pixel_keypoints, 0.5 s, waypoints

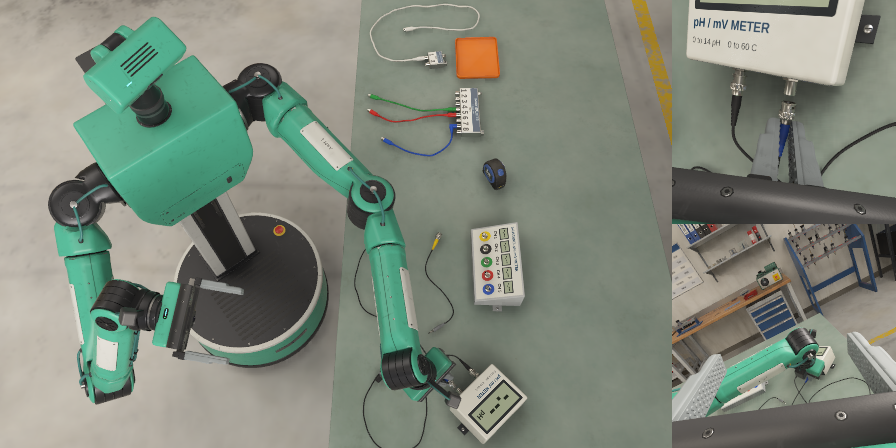R -187 176 975, 98 15 -12, -17 96 -22, 110. L 242 343 1243, 53 31 79, -64 76 14, 9. Camera 1310, -10 -49 -86

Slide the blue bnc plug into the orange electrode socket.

R328631500400593500385704500 L590727495609739495615730496
